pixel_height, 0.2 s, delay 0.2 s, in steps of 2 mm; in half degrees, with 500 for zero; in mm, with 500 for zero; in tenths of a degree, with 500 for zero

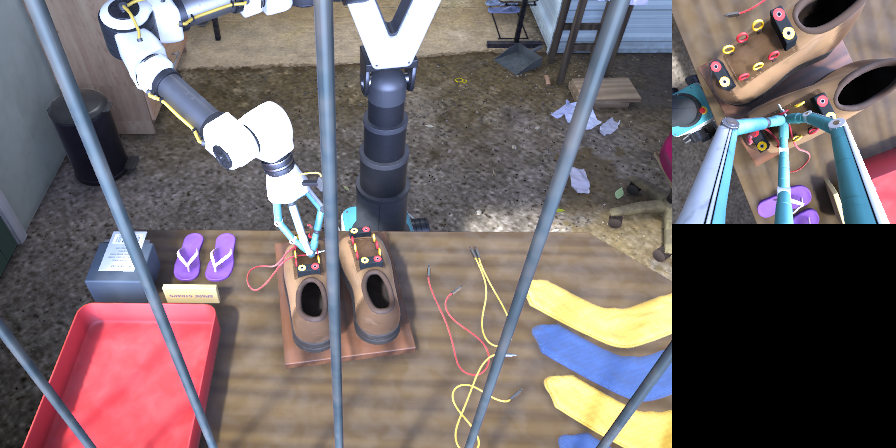R -70 925 816, 24 96 -15, -76 8 -64, 1, tips 0 -5 198, 8 5 199, -6 3 199. Base. Camera 1835, -1 72 69, 100 2 0

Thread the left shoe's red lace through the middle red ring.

R310248455500500500503t500500501i505503499m500499500 B500500500
